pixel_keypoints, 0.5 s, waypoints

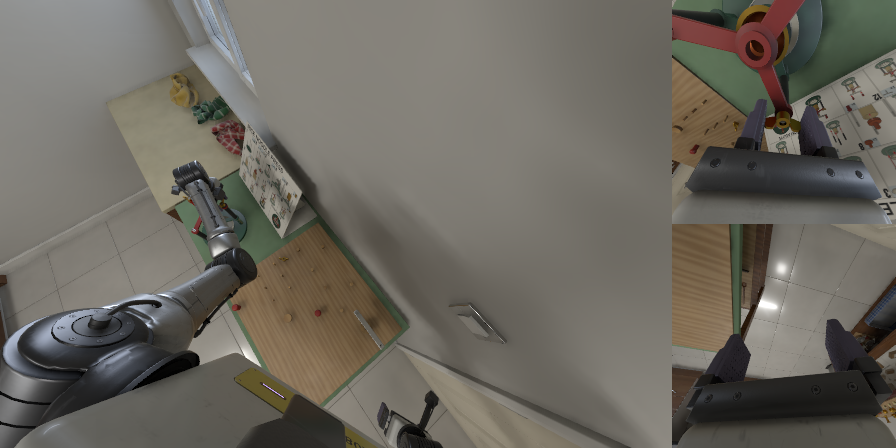R 172 534 602, 0 38 93, 89 42 -17, 94. L -439 -80 841, 0 38 92, 15 -91 38, 41. Base. Head 27 68. Camera 961, 0 -38 -93

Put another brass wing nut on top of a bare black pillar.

R577831501 L368440505391462495378468515 B500500500 E497500
